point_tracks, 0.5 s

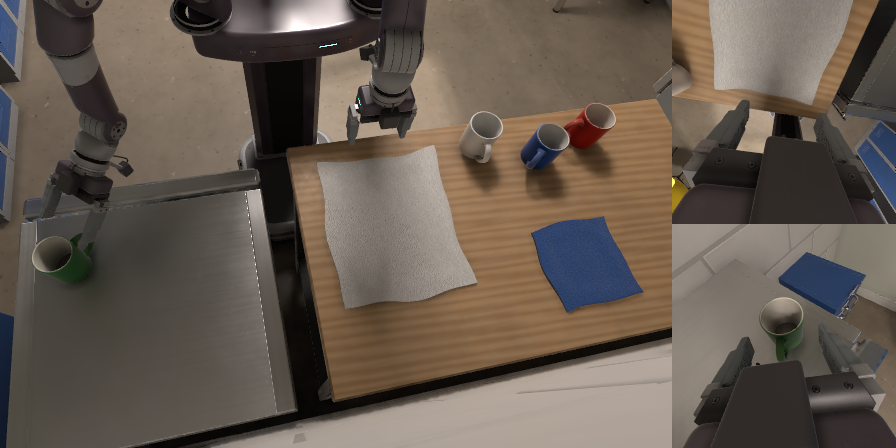R -539 1 900, -44 87 23, -87 -48 13, 94. L 81 -183 898, -7 39 92, -98 16 -14, 94. Camera 987, 7 -39 -92
0: (85.6, 170.1, 0.872)
1: (89.4, 237.1, 0.892)
2: (44.7, 210.0, 0.908)
10: (386.1, 92.8, 0.787)
11: (347.9, 135.5, 0.890)
12: (402.7, 128.2, 0.906)

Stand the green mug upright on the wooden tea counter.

0: (72.5, 205.2, 0.886)
1: (77.0, 270.4, 0.907)
2: (32.9, 243.5, 0.921)
10: (385.9, 93.2, 0.787)
11: (347.7, 135.9, 0.890)
12: (402.5, 128.6, 0.906)
